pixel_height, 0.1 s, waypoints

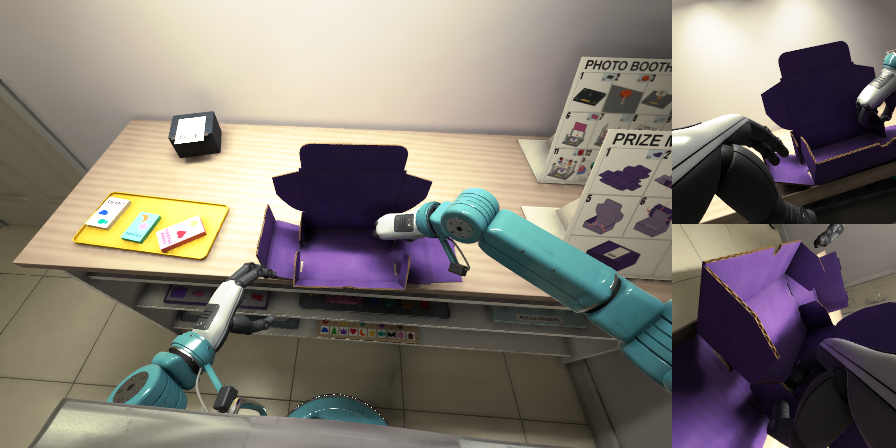R 129 535 354, 12 89 44, -99 6 14, 0, tips 17 36 107, 20 50 108, 6 45 61. L -125 502 193, 53 73 42, 6 46 -88, 67, tips 15 -6 124, 21 -88 125, 4 -88 125. Base. Head 5 54. Camera 563, 0 81 58, 100 0 0

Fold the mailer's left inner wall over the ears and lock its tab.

R390238017498500500500t504524485i504482484m500500501 L248298051475505489499t501500499i500501500m501501501 B500501500 E496501
